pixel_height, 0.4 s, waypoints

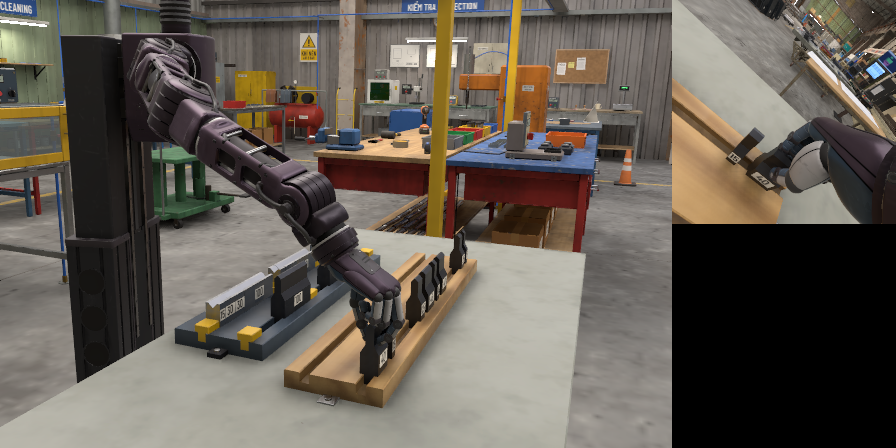R 57 327 788, 0 100 0, 92 0 -38, 7, tips 13 29 104, 20 49 105, 6 49 105, -9 34 54, -18 33 49. Base. Camera 404, 0 22 98, 100 -2 0

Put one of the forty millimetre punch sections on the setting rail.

R374325088500500500493t502516494i498491497m500493496r500500497l500501497 B500500500
